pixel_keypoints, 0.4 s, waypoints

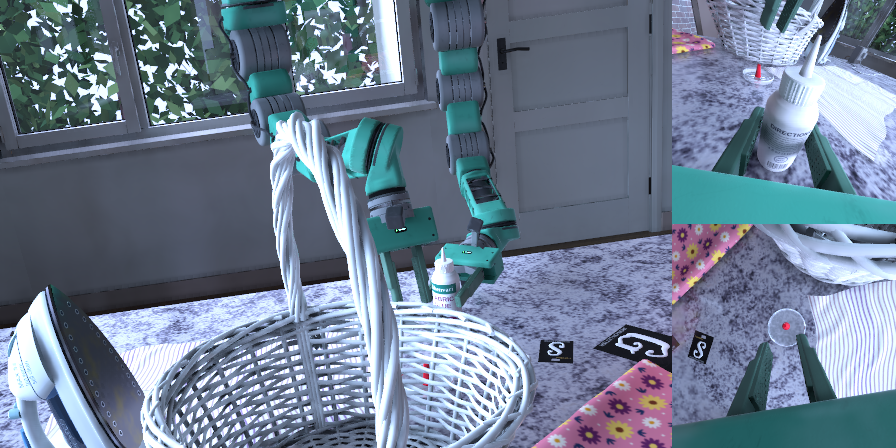R 114 121 1005, 22 97 -10, -96 20 -21, 32. L 186 131 1191, -54 52 -67, -80 -7 59, 50. Base. Camera 540, -13 -95 -29

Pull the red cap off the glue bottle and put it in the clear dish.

R554480504588592505556603505 L633554501577604511633617491 B500500500
